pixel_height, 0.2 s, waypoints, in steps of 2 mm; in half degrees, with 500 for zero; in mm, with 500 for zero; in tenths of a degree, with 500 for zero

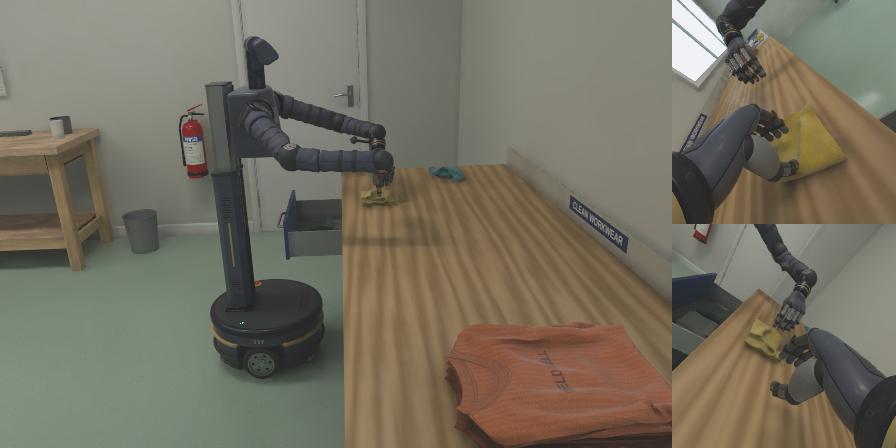R 133 573 1940, 2 93 37, 8 -37 92, 38, tips 15 20 124, 21 73 125, 4 74 125, -13 74 122, -28 76 109. L 138 614 2187, 0 98 -18, 3 17 98, 46, tips 15 -17 124, 21 -77 125, 4 -77 125, -12 -78 121, -27 -80 109. Base. Camera 1490, -2 34 94, 100 4 0

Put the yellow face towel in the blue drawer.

R378188458500500500499t500501500i500500500m500500500r500500500l500500500 L376181435498498502500t500500500i500500500m500500500r500500500l500500500 B500500500
